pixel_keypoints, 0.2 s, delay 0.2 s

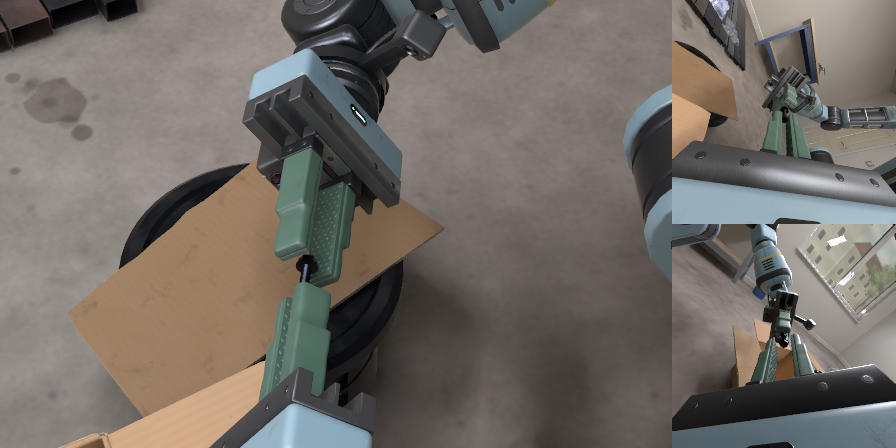R -16 17 670, -10 75 -65, -57 -58 -58, 20. L -19 52 641, 10 -76 65, 50 -52 -69, 8. Camera 889, 1 -65 -76

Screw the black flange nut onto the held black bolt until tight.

R494340500462572504483514494 L437890500474621504457645495
